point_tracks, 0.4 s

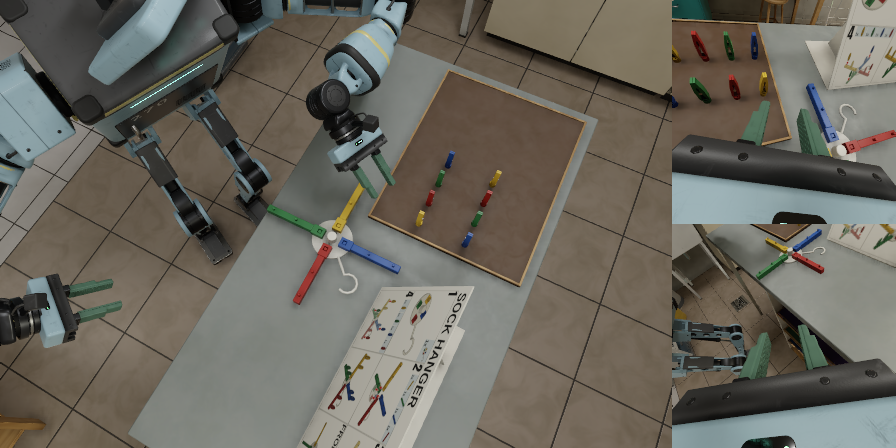R -414 131 923, 73 -16 67, 50 79 -35, 37. L 95 -79 1061, 53 80 26, -78 59 -23, 37. Base. Camera 1058, -4 -39 -92
0: (35.2, 313.1, 0.843)
1: (103.5, 281.7, 0.934)
2: (114.3, 308.0, 0.913)
10: (350.1, 136.7, 1.030)
11: (369.8, 193.1, 1.054)
12: (390.4, 177.5, 1.067)
base: (0.000, 0.000, 0.000)

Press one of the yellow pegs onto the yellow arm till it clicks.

10: (352.3, 155.9, 1.031)
11: (384.5, 204.6, 1.060)
12: (398.5, 184.3, 1.078)
